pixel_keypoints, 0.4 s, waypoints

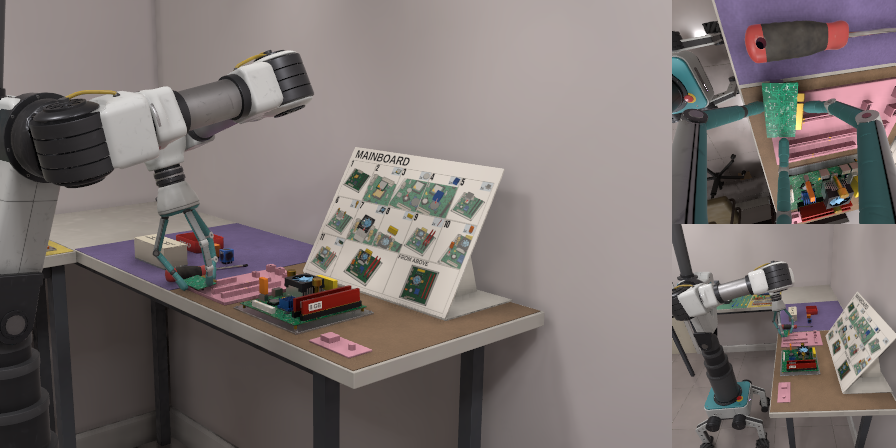R -272 113 1780, 27 95 12, 96 -28 3, 58, tips 0 -35 200, 31 18 200, -31 17 200. Base. Camera 510, 0 -98 -21

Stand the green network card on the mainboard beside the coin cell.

R348498501352588501379577500t500509498i490493498m510495498 B500500500
